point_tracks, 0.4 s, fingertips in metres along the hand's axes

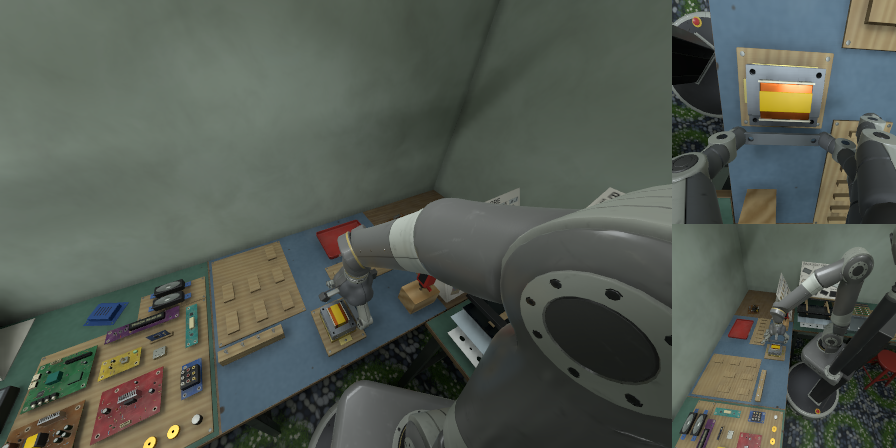R 48 250 687, -1 71 70, -43 -64 64, 89, tips 0 -59 176, 30 102 174, 0 53 178, -30 95 176. Base. Camera 734, 0 -73 -68
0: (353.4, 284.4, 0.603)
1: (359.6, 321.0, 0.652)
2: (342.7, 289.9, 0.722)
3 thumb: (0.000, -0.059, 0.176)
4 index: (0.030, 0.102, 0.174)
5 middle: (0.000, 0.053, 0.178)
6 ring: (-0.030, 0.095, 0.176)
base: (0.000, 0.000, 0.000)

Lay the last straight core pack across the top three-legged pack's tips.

0: (353.3, 285.4, 0.608)
1: (358.0, 319.5, 0.662)
2: (343.5, 292.8, 0.722)
3 thumb: (0.000, -0.028, 0.172)
4 index: (0.030, 0.108, 0.170)
5 middle: (0.000, 0.007, 0.167)
